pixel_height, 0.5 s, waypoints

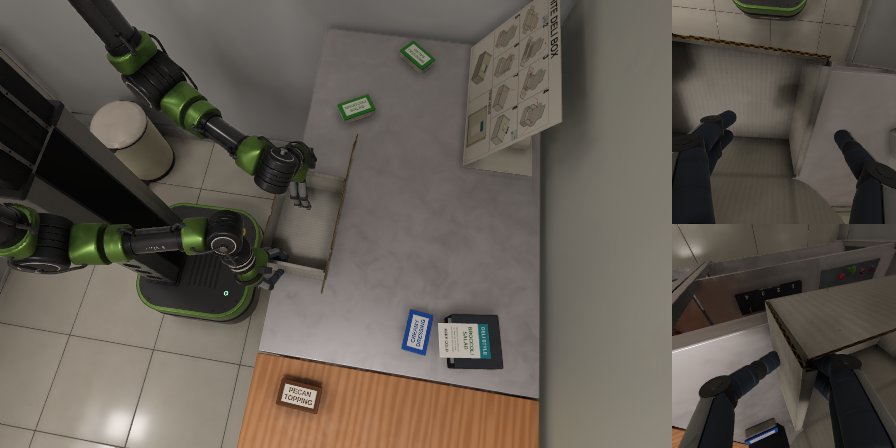R -159 1043 258, 43 88 22, 16 -31 94, 4, tips 0 -11 142, 12 9 144, -12 10 145. L -90 984 467, 15 99 4, 18 -6 98, 110, tips 0 65 146, 12 -60 148, -12 -64 147. Base. Camera 1084, -2 94 34, 100 2 0

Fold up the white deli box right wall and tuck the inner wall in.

R279267035500500501496t500520490i500486493m500478490 L306205118458500506481t500485500i500508499m500510500 B500500500
